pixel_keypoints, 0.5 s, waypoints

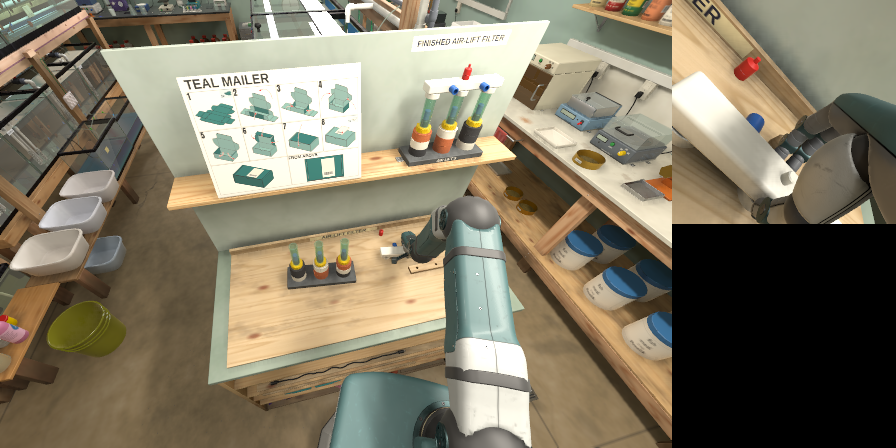R 287 105 1074, 17 54 83, -4 -83 55, 35, tips 15 21 124, 22 71 126, 4 72 125. Base. Head 14 49. Camera 1808, 0 -65 -76

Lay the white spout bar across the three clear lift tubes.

R561510514548535522550523512t503508499i500495499m500497500 B500500500
